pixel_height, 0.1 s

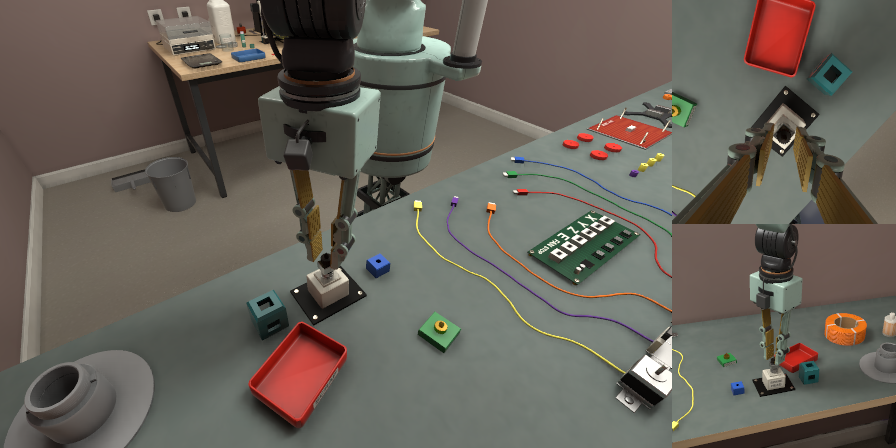R -20 372 384, 0 100 0, -90 0 43, 29. Camera 487, -1 64 77, 100 1 0

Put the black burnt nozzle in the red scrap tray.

R325247115500511500500
